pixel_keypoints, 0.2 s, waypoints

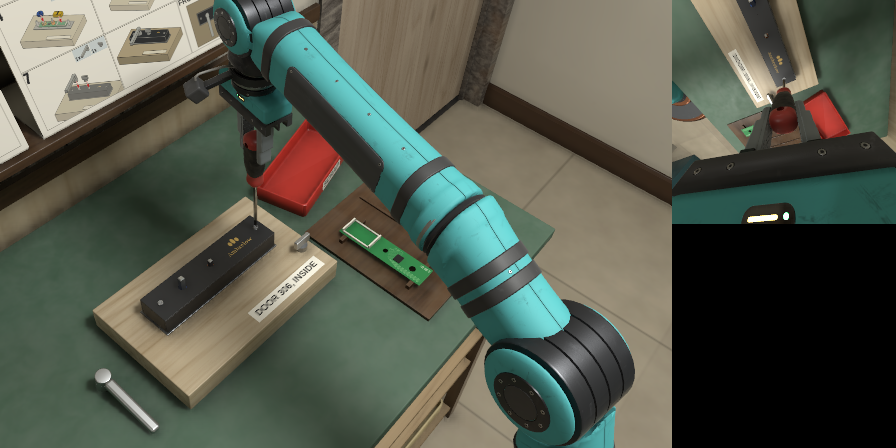R -120 -114 1048, -8 65 75, -65 -61 46, 31. Base. Camera 992, 8 -65 -75

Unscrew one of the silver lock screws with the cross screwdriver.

R419290500419400498419372502
